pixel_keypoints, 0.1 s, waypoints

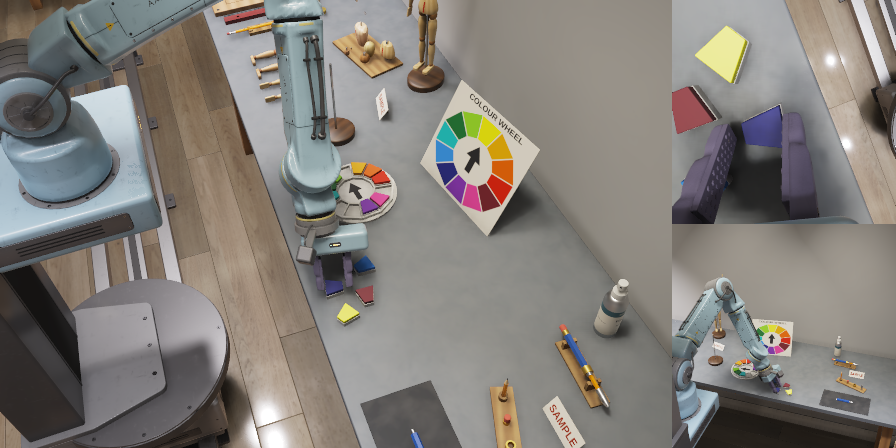R -20 94 1119, 11 94 34, -99 12 -1, 35. Camera 1576, -7 -66 -75

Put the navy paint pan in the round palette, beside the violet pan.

R478485504
